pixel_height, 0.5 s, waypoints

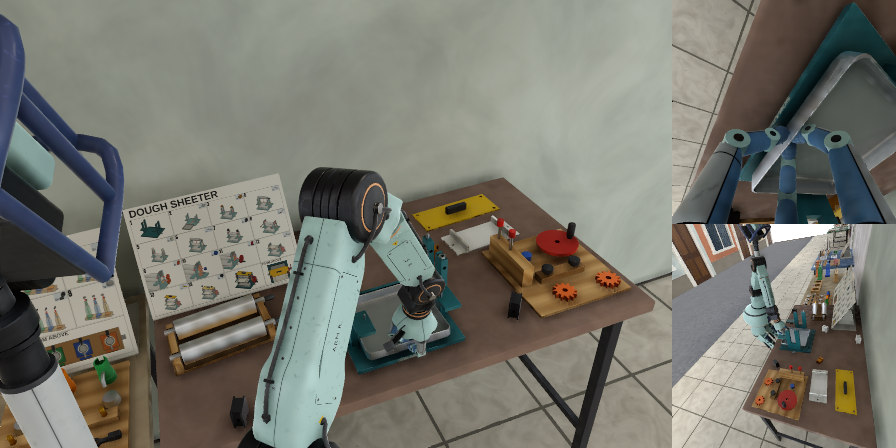R 82 943 852, -6 97 22, -31 -23 92, 2, tips 0 -3 142, 6 10 142, -6 10 142. Base. Camera 978, -5 57 82, 100 10 0

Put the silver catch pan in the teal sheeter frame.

R408343028497500498509t500523482i488482487m512482487 B500500500
